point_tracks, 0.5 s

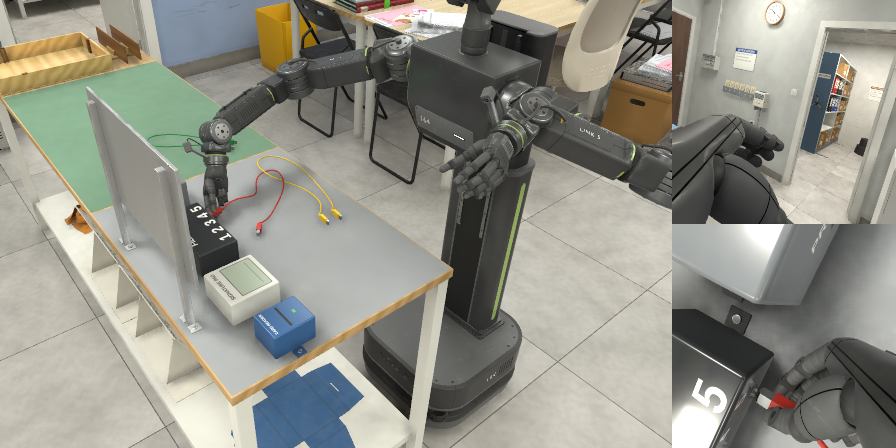R -311 -37 1503, 24 82 -52, -31 58 75, 9, tips 15 38 104, 17 60 106, 2 58 104, -8 32 49, -18 31 46. L 193 -81 974, -86 50 9, -8 -31 95, 81, tips 13 10 103, 18 -89 104, 3 -89 105, -11 -90 102, -24 -88 86. Base. Camera 912, 1 -80 -60
0: (207.0, 172.2, 1.566)
1: (214.0, 205.0, 1.493)
2: (212.3, 211.7, 1.514)
3: (0.015, 0.038, 0.104)
4: (0.017, 0.060, 0.106)
5: (0.002, 0.058, 0.104)
6: (-0.008, 0.032, 0.049)
7: (-0.018, 0.031, 0.046)
10: (516.1, 136.5, 0.963)
11: (443.9, 167.1, 1.022)
12: (460.2, 181.2, 0.926)
13: (0.013, 0.010, 0.103)
14: (0.018, -0.089, 0.104)
15: (0.003, -0.089, 0.105)
16: (-0.011, -0.090, 0.102)
17: (-0.024, -0.088, 0.086)
base: (0.000, 0.000, 0.000)

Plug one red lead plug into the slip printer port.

0: (204.1, 173.6, 1.563)
1: (210.3, 207.4, 1.492)
2: (209.0, 212.1, 1.507)
3: (0.016, 0.046, 0.101)
4: (0.017, 0.054, 0.105)
5: (0.002, 0.055, 0.103)
6: (-0.008, 0.032, 0.050)
7: (-0.018, 0.032, 0.046)
10: (516.2, 136.6, 0.963)
11: (444.0, 167.2, 1.021)
12: (460.3, 181.3, 0.926)
